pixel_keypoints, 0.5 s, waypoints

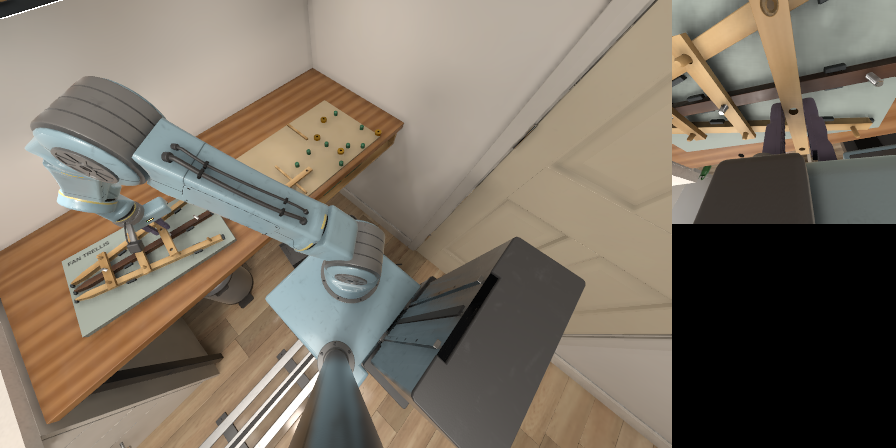R -521 18 651, 0 44 90, 78 -56 27, 19. Base. Camera 1546, 0 -44 -90

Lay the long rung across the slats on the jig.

R290482521320514522328507514 B500500500
